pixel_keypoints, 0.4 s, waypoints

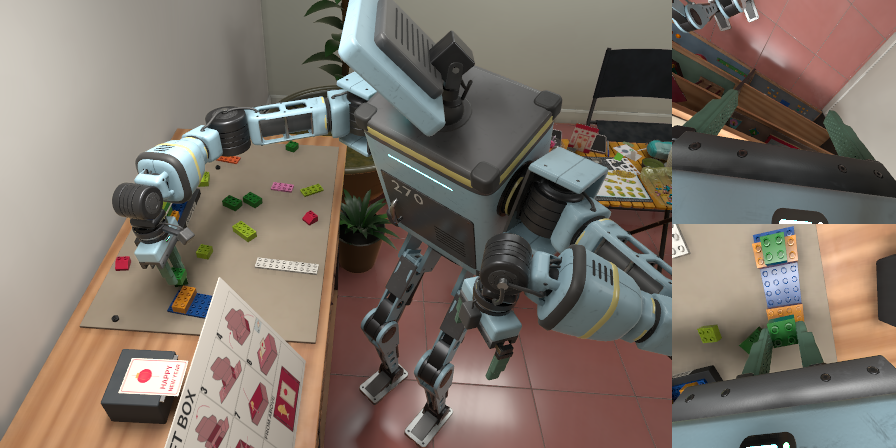R -358 109 1119, 13 73 67, -14 68 -72, 30. L 249 212 892, -2 73 68, 27 66 -70, 110. Base. Camera 963, 1 -73 -68

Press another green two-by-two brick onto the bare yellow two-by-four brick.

R325535531347582524340601531 L654613500 B500500500
